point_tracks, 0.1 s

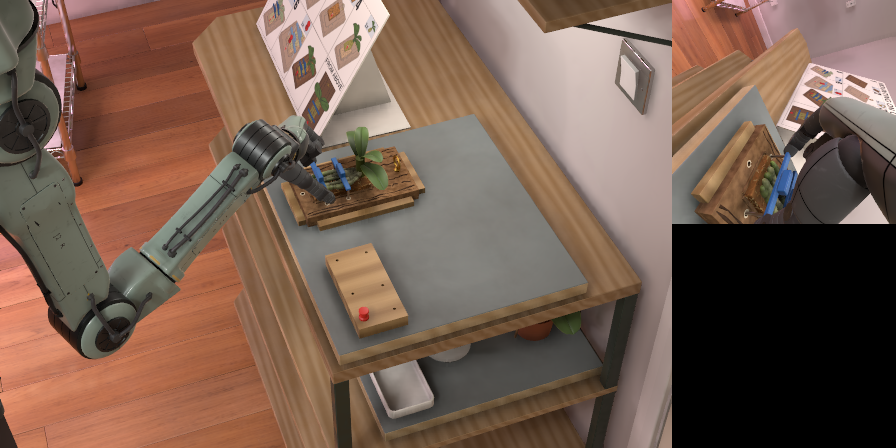R -32 -83 1902, 57 43 70, -31 -67 67, 54, tips 20 5 149, 20 103 150, 8 54 75, -14 51 67. Base. Camera 1372, -4 -70 -71
0: (273.1, 140.4, 1.818)
1: (322.9, 188.6, 1.878)
2: (309.6, 160.5, 1.927)
3: (0.020, 0.005, 0.149)
4: (0.020, 0.103, 0.150)
5: (0.008, 0.054, 0.075)
6: (-0.014, 0.051, 0.067)
base: (0.000, 0.000, 0.000)

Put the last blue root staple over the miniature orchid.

0: (273.0, 140.4, 1.818)
1: (321.4, 185.8, 1.882)
2: (310.8, 163.3, 1.922)
3: (0.021, 0.011, 0.149)
4: (0.020, 0.097, 0.150)
